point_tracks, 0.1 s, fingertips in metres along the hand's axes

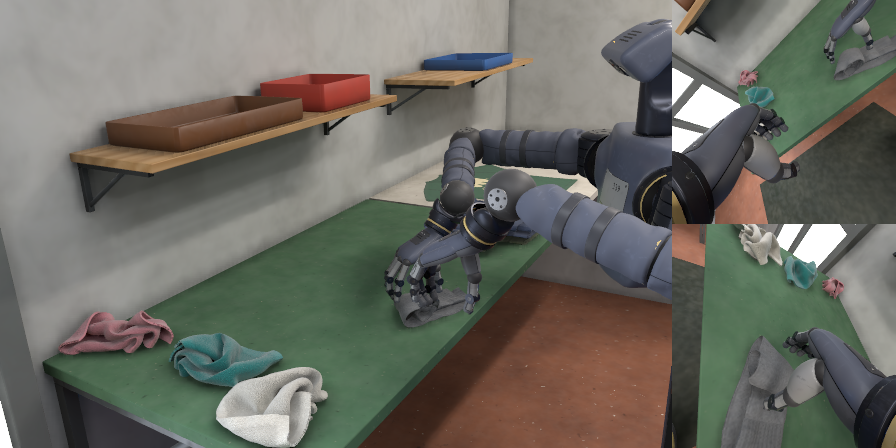R 177 147 1388, 5 95 32, -94 15 -30, 88, tips 15 -4 124, 21 98 125, 4 98 125, -13 98 122, -27 97 106. L 182 122 1025, 5 95 32, 77 17 -62, 52, tips 15 -13 124, 21 -80 125, 4 -80 125, -13 -81 122, -27 -83 109. Base. Camera 647, -5 -95 -32
0: (415.8, 238.8, 1.349)
1: (438.5, 286.0, 1.404)
2: (393.8, 295.2, 1.372)
3 thumb: (0.015, -0.004, 0.124)
4 index: (0.021, 0.098, 0.125)
5 middle: (0.004, 0.098, 0.125)
6 ring: (-0.013, 0.098, 0.122)
7 little: (-0.027, 0.097, 0.106)
10: (448.8, 228.7, 0.987)
11: (468.5, 304.6, 1.003)
12: (429.2, 293.9, 1.047)
13 thumb: (0.015, -0.013, 0.124)
14 index: (0.021, -0.080, 0.125)
15 middle: (0.004, -0.080, 0.125)
16 ring: (-0.013, -0.081, 0.122)
17 little: (-0.027, -0.083, 0.109)
base: (0.000, 0.000, 0.000)

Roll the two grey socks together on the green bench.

0: (416.0, 245.7, 1.355)
1: (438.5, 292.5, 1.410)
2: (394.0, 301.7, 1.377)
6 ring: (-0.013, 0.099, 0.122)
7 little: (-0.028, 0.099, 0.106)
10: (448.8, 228.7, 0.987)
11: (468.5, 304.6, 1.003)
12: (429.2, 293.8, 1.047)
13 thumb: (0.015, -0.014, 0.124)
15 middle: (0.004, -0.079, 0.125)
